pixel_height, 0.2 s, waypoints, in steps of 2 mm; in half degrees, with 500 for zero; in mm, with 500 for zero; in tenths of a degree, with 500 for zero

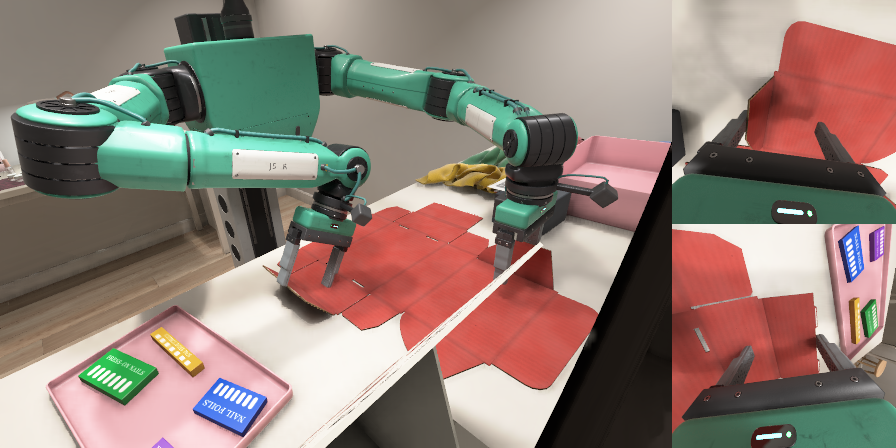R -85 362 493, -39 85 -34, -65 -52 -55, 92. L 277 356 488, 1 100 1, -76 1 -65, 95. Base. Camera 1184, -4 46 89, 100 9 0

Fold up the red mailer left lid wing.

R307283405501499499496 L504275410499500500499 B500499500
